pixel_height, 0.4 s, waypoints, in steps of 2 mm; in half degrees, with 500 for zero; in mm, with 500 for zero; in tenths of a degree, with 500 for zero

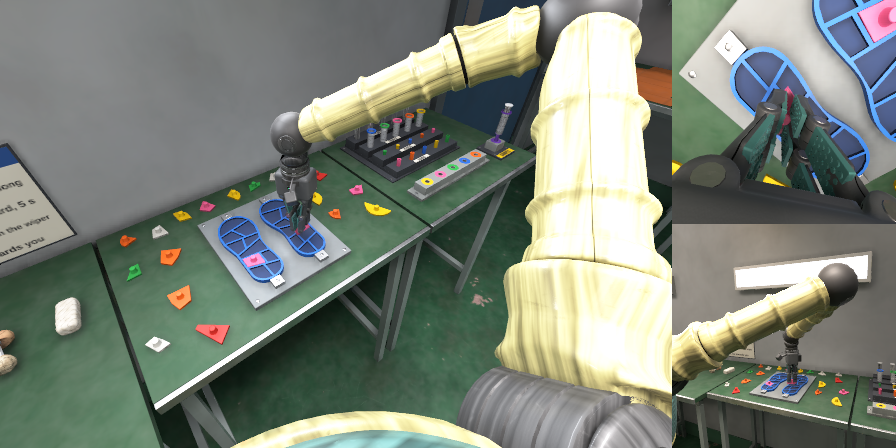R -89 549 595, -1 100 -1, -94 0 34, 7. Base. Camera 1482, 0 69 73, 100 0 0

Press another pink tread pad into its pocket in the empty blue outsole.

R305218465500484500493 B500500500
